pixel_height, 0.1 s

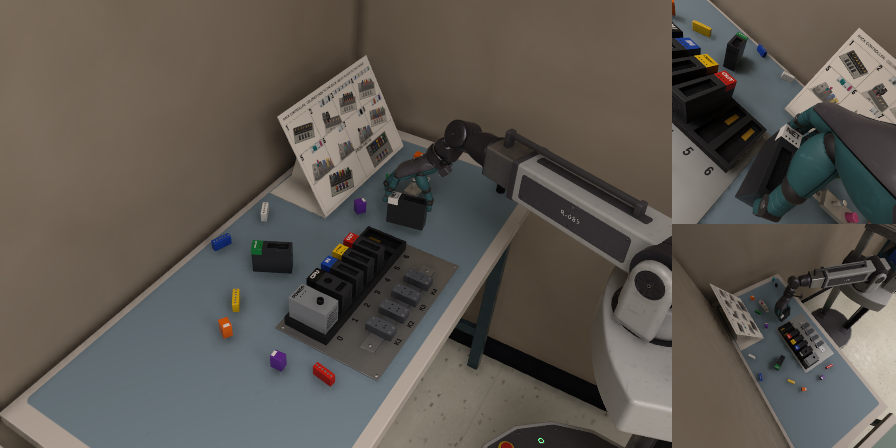R 191 1024 1285, -2 99 -11, -93 2 37, 93, tips 15 -9 122, 21 101 120, 4 96 123, -13 93 120, -28 93 103. Base. Camera 1142, 1 65 76, 100 -1 0

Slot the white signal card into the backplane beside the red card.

R393206124493509502485t502546499i499476504m501483499r500500500l500500500 B500500500
